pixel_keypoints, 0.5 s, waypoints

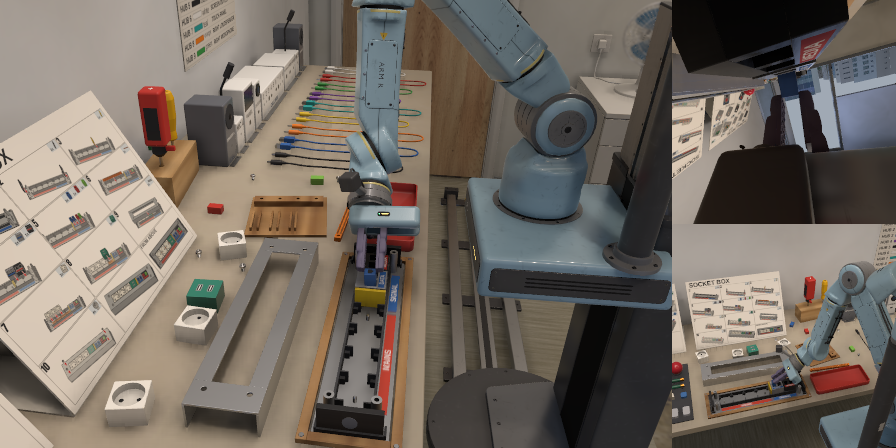R 43 57 867, -9 89 -45, 99 2 -16, 16. Base. Camera 1405, 1 -87 -50

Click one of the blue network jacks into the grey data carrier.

R537463514523562506536564510 B500500500
